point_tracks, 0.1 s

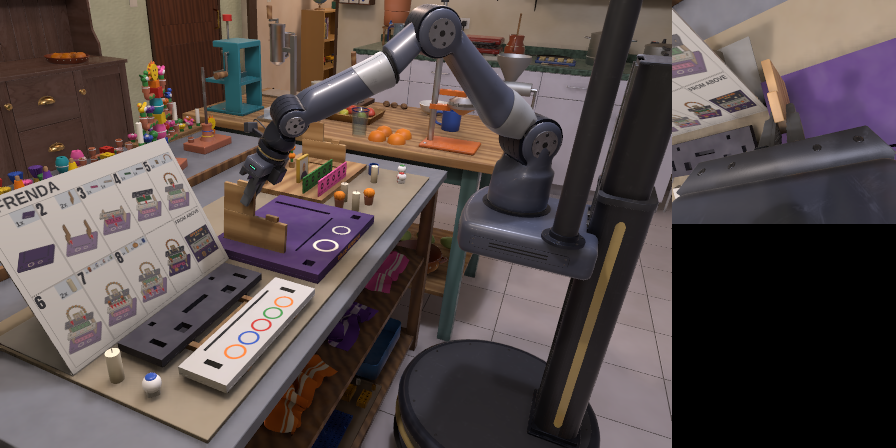R -198 -57 1135, -47 73 50, 41 -32 85, 10. Base. Camera 595, 4 -90 -44
0: (268.8, 155.5, 1.075)
1: (243.9, 199.6, 1.122)
2: (251.2, 195.9, 1.147)
base: (0.000, 0.000, 0.000)

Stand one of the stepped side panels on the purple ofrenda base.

0: (263.2, 160.1, 1.068)
1: (242.5, 203.8, 1.125)
2: (247.4, 200.7, 1.142)
